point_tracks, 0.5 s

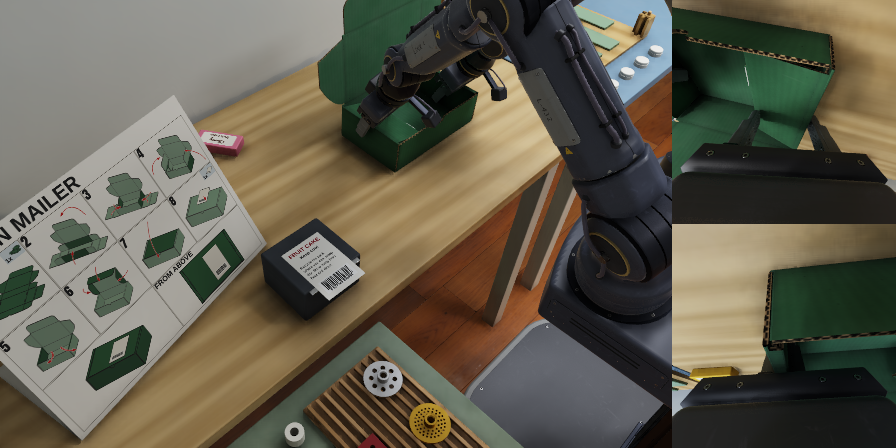R 232 -287 1311, -33 31 89, -74 51 -45, 9. L 79 -210 1182, -19 24 95, -72 62 -30, 68. Base. Camera 808, 0 -67 -74
0: (468.3, 64.3, 1.204)
1: (443.8, 91.3, 1.318)
2: (435.3, 96.6, 1.305)
10: (391.4, 90.9, 1.068)
11: (359.0, 130.8, 1.169)
12: (389.6, 105.8, 1.196)
base: (0.000, 0.000, 0.000)

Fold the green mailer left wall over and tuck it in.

0: (468.5, 64.4, 1.204)
1: (442.6, 91.9, 1.316)
2: (436.7, 95.6, 1.307)
10: (390.5, 105.2, 1.092)
11: (351.8, 145.1, 1.180)
12: (382.4, 125.8, 1.219)
